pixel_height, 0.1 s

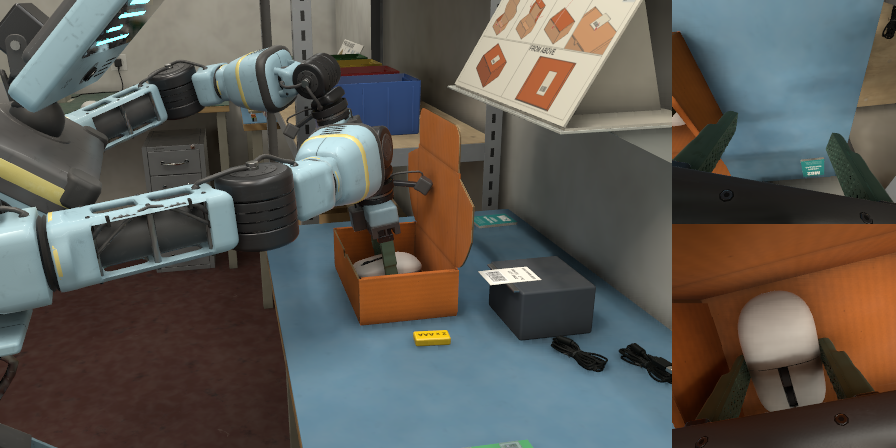R 73 448 1082, 15 99 3, 17 1 -99, 66. L 32 343 1270, 34 94 4, 17 -10 98, 88. Base. Camera 474, -1 32 95, 100 3 0

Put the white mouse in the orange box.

R385264025500500500515 L356176132 B500500500
